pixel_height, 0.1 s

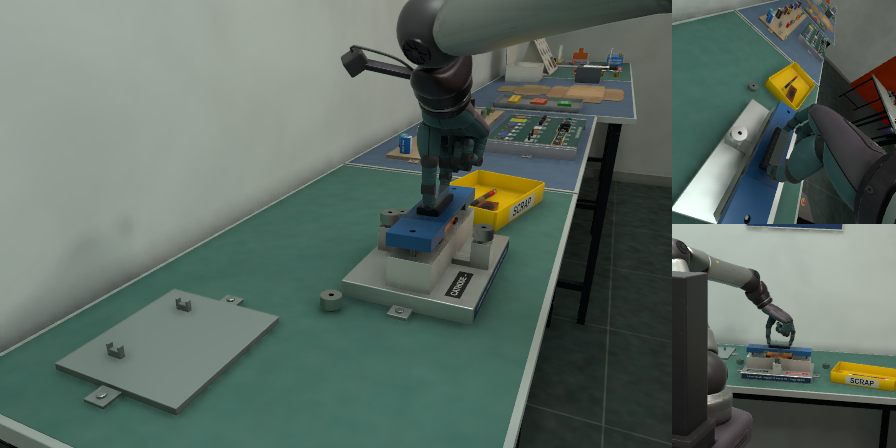R 136 227 705, 0 100 0, 44 0 90, 40, tips 15 8 125, 15 80 125, 6 45 63, -10 43 56, -22 42 51. Camera 346, 0 36 93, 100 0 0

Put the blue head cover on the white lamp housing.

R437194112500500500485t501525497i503474495m500499501r500500500l501500500
